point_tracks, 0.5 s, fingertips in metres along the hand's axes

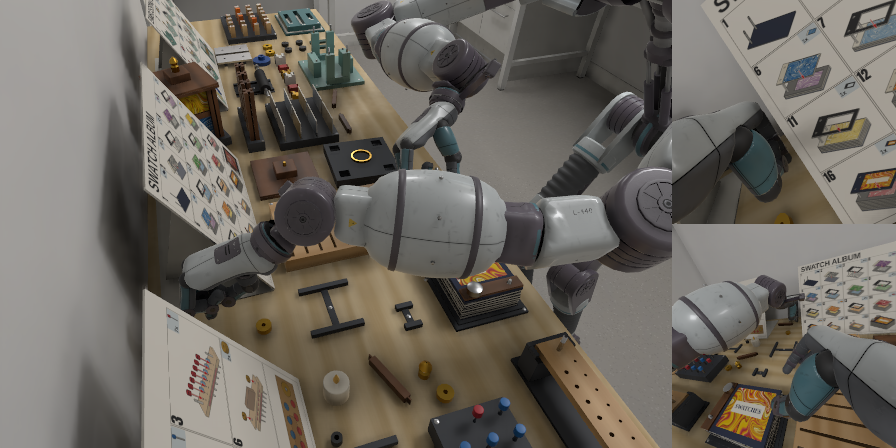R 173 -51 834, 20 98 -2, -96 20 -21, 27, tips 21 25 153, 22 90 154, 8 54 93. L -197 141 755, -20 77 61, 94 -3 35, 0, tips 29 -55 100, 26 -59 153, 9 -54 93. Base. Camera 650, -1 -74 -67
0: (418.7, 128.0, 0.836)
1: (444.9, 191.8, 0.839)
2: (420.6, 196.7, 0.829)
3 thumb: (0.021, 0.025, 0.153)
4 index: (0.022, 0.090, 0.154)
5 middle: (0.008, 0.054, 0.093)
10: (215.2, 256.9, 0.682)
11: (217.8, 310.7, 0.758)
12: (205.0, 311.9, 0.751)
13 thumb: (0.029, -0.055, 0.100)
14 index: (0.026, -0.059, 0.153)
15 middle: (0.009, -0.054, 0.093)
base: (0.000, 0.000, 0.000)

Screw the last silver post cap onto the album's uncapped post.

0: (418.9, 127.9, 0.836)
1: (445.1, 191.8, 0.838)
2: (420.8, 196.7, 0.829)
3 thumb: (0.022, 0.026, 0.153)
10: (212.5, 247.4, 0.665)
11: (215.7, 303.4, 0.742)
12: (202.5, 304.5, 0.735)
14 index: (0.026, -0.059, 0.154)
15 middle: (0.009, -0.054, 0.092)
